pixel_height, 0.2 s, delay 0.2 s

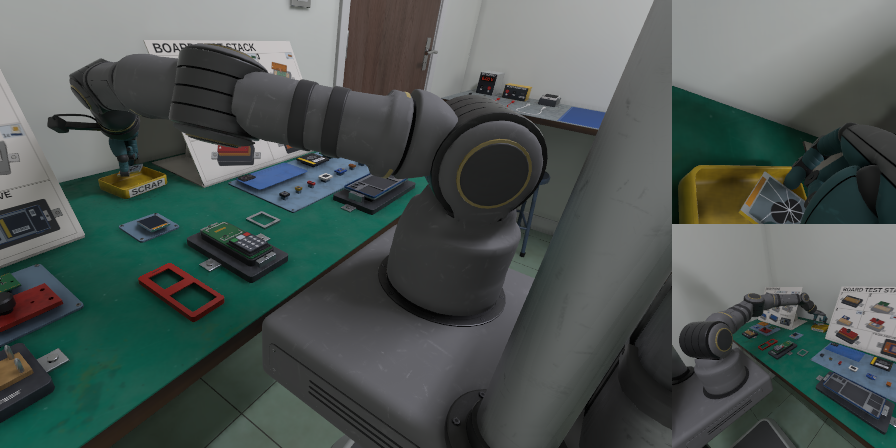R -386 308 706, -2 100 5, -24 -5 97, 18, tips 14 18 91, 14 60 92, 5 38 53. Base. Camera 341, 4 49 87, 100 -9 0

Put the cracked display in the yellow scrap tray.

R130170033500500500485t500509497i501492497m500500500 B500500500
